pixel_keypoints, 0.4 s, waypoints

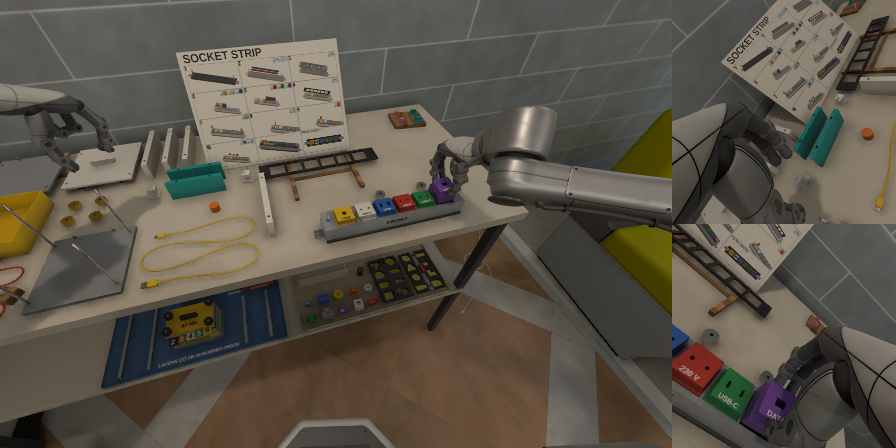R 251 -95 655, 7 58 81, -27 -77 57, 34, tips 14 24 134, 26 74 135, 7 75 135, -12 47 60. L -466 -131 533, 0 66 75, -31 72 -63, 51, tips 13 -17 134, 25 -84 136, 7 -85 136, -11 -43 71. Base. Camera 1367, 0 -66 -75

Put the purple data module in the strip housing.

R620378500611450507602432494t503528492i498487496m499487496r500500500 L203298500236412496270379503t500501500i500500500m500500500r500500499 B500500500
